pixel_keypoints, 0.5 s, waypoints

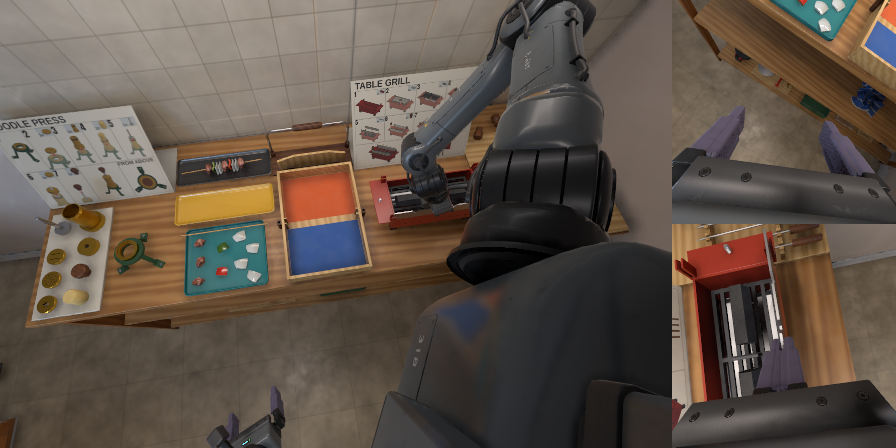R 321 -51 862, 49 24 84, 16 92 -36, 3. L -180 408 648, -24 -16 96, 85 -51 13, 94. Base. Head -69 69. Camera 933, 0 -36 -93

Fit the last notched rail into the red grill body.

R600451493606461498610481490 L417845500 B500500500
